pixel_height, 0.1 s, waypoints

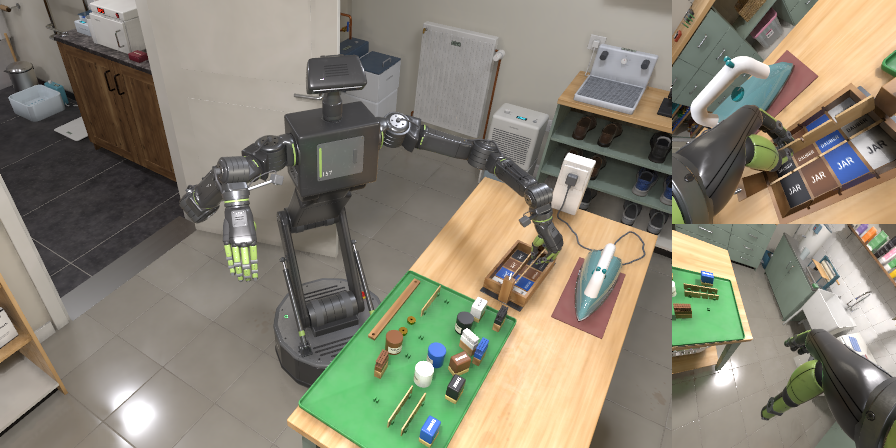R -207 906 950, 0 100 0, 19 0 -98, 96, tips 15 -12 123, 21 106 124, 4 106 125, -13 107 122, -28 104 102. L 646 1173 1237, -17 97 15, -74 -23 64, 0, tips 14 -39 124, 24 -53 126, 7 -53 125, -10 -43 56, -22 -42 51. Base. Camera 1256, 0 64 77, 100 0 0

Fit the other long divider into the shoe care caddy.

R250258350500500500500t500500500 L536259074497499502500t500487495i498505498m499508496r500500500l500500500 B500500500
